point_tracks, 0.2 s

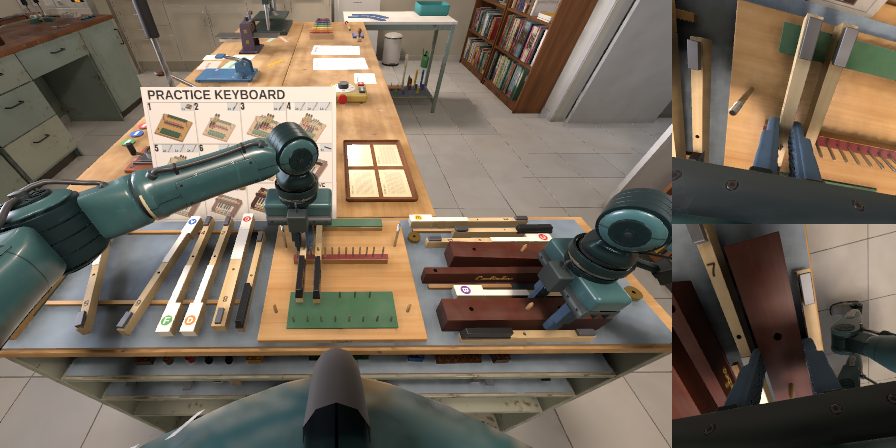R 352 144 482, 0 71 70, 1 70 -71, 40. L -63 39 563, 0 71 70, 100 0 0, 11. Base. Head 0 45. Camera 488, 0 -71 -70
0: (588.3, 264.9, 0.398)
1: (534.9, 292.9, 0.503)
2: (553.8, 325.4, 0.460)
10: (297.4, 195.1, 0.479)
11: (311.0, 242.6, 0.563)
12: (295.2, 242.6, 0.563)
base: (0.000, 0.000, 0.000)
head: (0.001, 0.780)

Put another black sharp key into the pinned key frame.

0: (588.4, 264.9, 0.398)
1: (540.8, 303.0, 0.489)
2: (547.1, 313.8, 0.475)
10: (297.5, 196.5, 0.481)
11: (308.3, 243.6, 0.565)
12: (298.0, 243.6, 0.565)
head: (0.002, 0.780)
